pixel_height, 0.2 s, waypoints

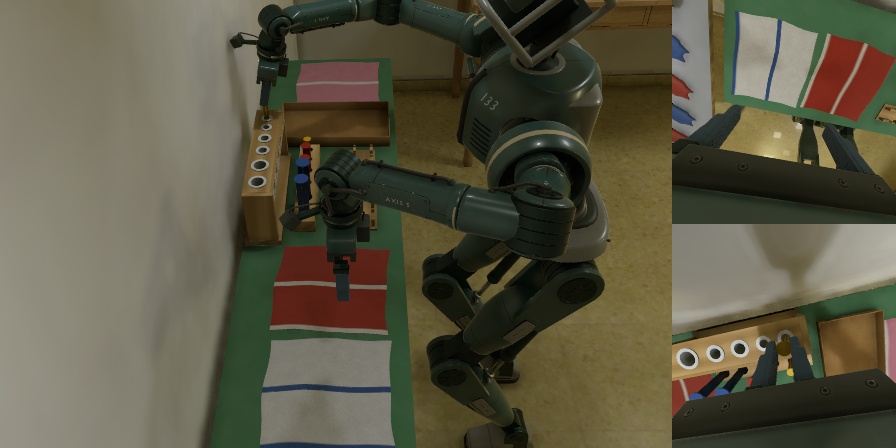R -217 972 1464, -22 98 1, 2 0 100, 18. L -23 893 817, 0 100 0, 3 0 100, 110. Base. Camera 1195, -3 69 72, 100 4 0

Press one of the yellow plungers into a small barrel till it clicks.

R264099217500500500492 B500500500
